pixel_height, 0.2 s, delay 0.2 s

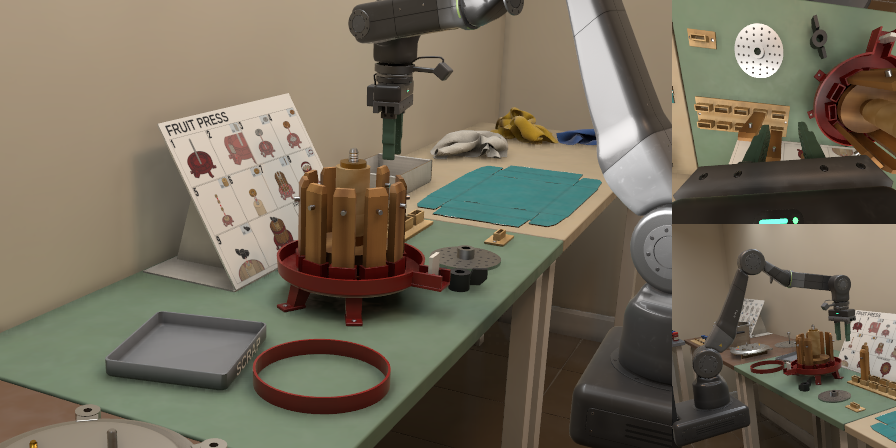R 106 334 1612, 1 100 0, -28 1 -96, 40. Base. Camera 542, 1 28 96, 100 -2 0

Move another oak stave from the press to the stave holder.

R399145239499468500500
